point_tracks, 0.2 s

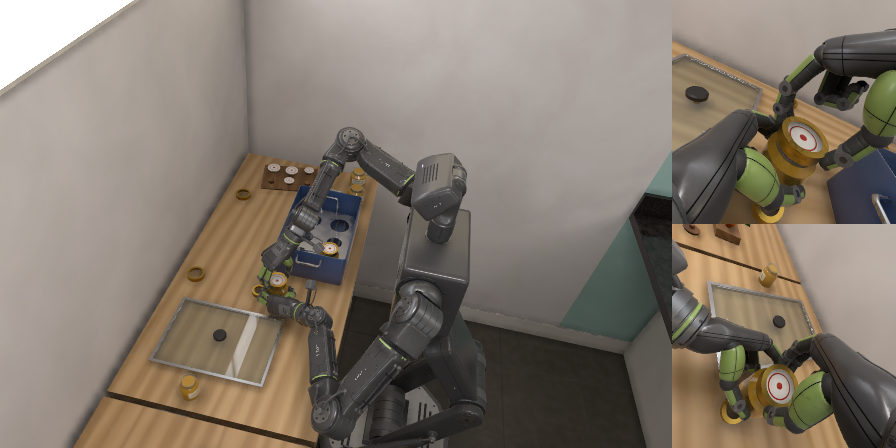R -182 171 1579, -8 72 69, -80 36 -48, 51, tips 16 13 124, 24 79 125, 6 79 125, -10 43 56, -22 42 51. L -186 209 1618, -18 -29 94, 98 -5 17, 60, tips 15 -9 124, 23 -84 125, 6 -85 125, -10 -43 56, -22 -41 51. Base. Camera 1348, 9 -73 -68
0: (276.4, 251.9, 1.496)
1: (285.9, 273.7, 1.596)
2: (266.2, 283.1, 1.562)
3: (0.016, 0.013, 0.124)
4: (0.024, 0.079, 0.125)
5: (0.006, 0.079, 0.125)
6: (-0.010, 0.043, 0.056)
7: (-0.022, 0.042, 0.051)
10: (279.2, 305.8, 1.505)
11: (289.1, 288.2, 1.625)
12: (263.7, 289.9, 1.611)
13: (0.015, -0.009, 0.124)
14: (0.023, -0.084, 0.125)
15: (0.006, -0.085, 0.125)
16: (-0.010, -0.043, 0.056)
17: (-0.022, -0.041, 0.051)
base: (0.000, 0.000, 0.000)

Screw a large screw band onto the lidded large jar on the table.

0: (276.2, 251.8, 1.497)
1: (284.9, 277.2, 1.586)
2: (266.9, 279.4, 1.573)
3: (0.018, 0.044, 0.117)
4: (0.022, 0.063, 0.122)
5: (0.006, 0.061, 0.120)
7: (-0.021, 0.041, 0.052)
10: (279.0, 305.6, 1.504)
11: (286.5, 288.1, 1.622)
12: (265.9, 289.5, 1.611)
13: (0.020, -0.042, 0.118)
14: (0.022, -0.068, 0.124)
15: (0.006, -0.068, 0.122)
16: (-0.010, -0.043, 0.055)
17: (-0.021, -0.041, 0.052)
